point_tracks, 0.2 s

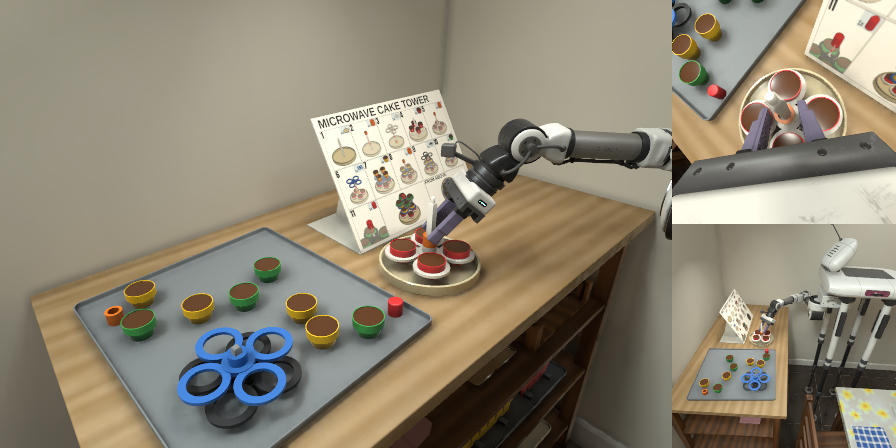R 184 14 835, -62 70 35, -1 -46 89, 37. Base. Camera 482, -4 -89 -46
0: (477.3, 184.0, 0.793)
1: (434.5, 237.5, 0.810)
2: (428.3, 223.3, 0.861)
base: (0.000, 0.000, 0.000)

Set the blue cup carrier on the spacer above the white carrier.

0: (476.5, 178.3, 0.788)
1: (433.5, 232.3, 0.805)
2: (427.3, 218.3, 0.856)
